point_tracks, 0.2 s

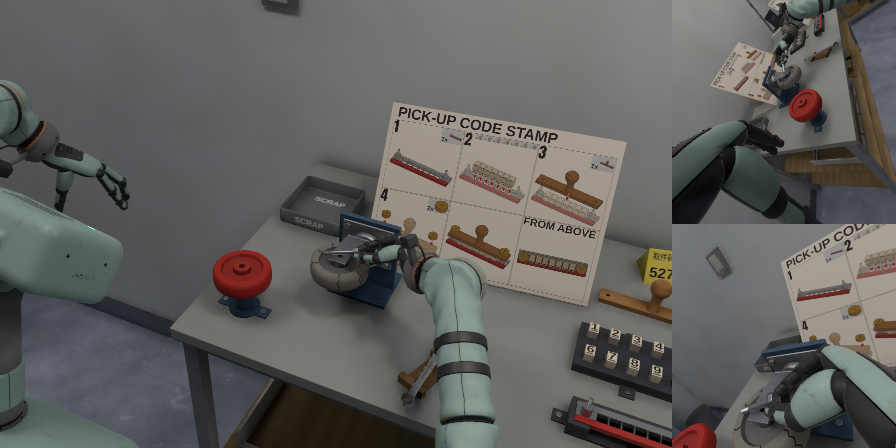R 40 47 1091, -90 8 42, 34 -45 83, 2, tips 13 29 104, 14 50 105, 6 37 53. L -391 -27 1060, -3 80 60, -96 14 -24, 81, tips 13 10 103, 18 -89 104, 3 -90 105. Base. Camera 1682, 3 -80 -60
0: (430.0, 246.8, 1.040)
1: (357.4, 254.8, 1.082)
2: (361.5, 248.4, 1.100)
3: (0.013, 0.029, 0.104)
4: (0.014, 0.050, 0.105)
5: (0.006, 0.037, 0.053)
10: (75.0, 139.9, 0.988)
11: (56.6, 210.1, 1.048)
12: (122.8, 201.8, 1.072)
13: (0.013, 0.010, 0.103)
14: (0.018, -0.089, 0.104)
15: (0.003, -0.090, 0.105)
base: (0.000, 0.000, 0.000)

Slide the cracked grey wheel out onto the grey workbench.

0: (425.8, 229.0, 1.028)
1: (356.5, 247.9, 1.076)
2: (360.3, 242.1, 1.093)
3: (0.015, 0.039, 0.101)
4: (0.015, 0.041, 0.102)
10: (74.7, 139.8, 0.988)
11: (56.3, 210.1, 1.048)
12: (122.5, 201.7, 1.072)
